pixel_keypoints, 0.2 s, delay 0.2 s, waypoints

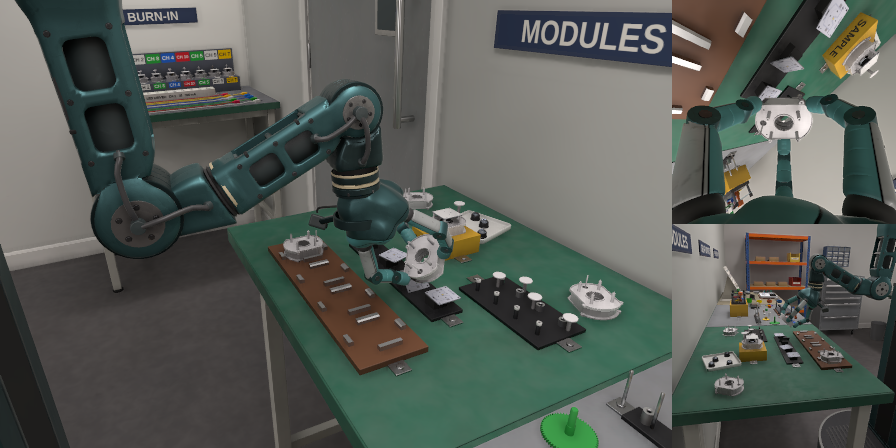R 116 44 707, 61 53 59, 57 -81 13, 59, tips 0 -38 152, 32 19 152, -33 19 152. Base. Camera 429, -2 -91 -42

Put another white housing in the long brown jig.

R541474464568588454572533499t500511497i485492495m515490495 B500500500
